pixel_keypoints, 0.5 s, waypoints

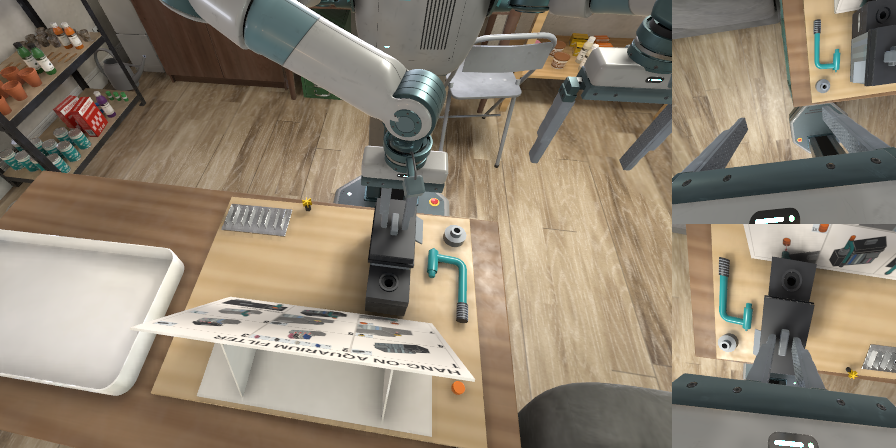R 114 -6 660, 5 57 82, -98 -11 13, 28. L 396 -109 554, 5 56 82, -99 -10 13, 128. Base. Camera 696, -5 -57 -82

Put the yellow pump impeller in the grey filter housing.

R523370487537444491508444487 L792300500695393500793404500 B500500500
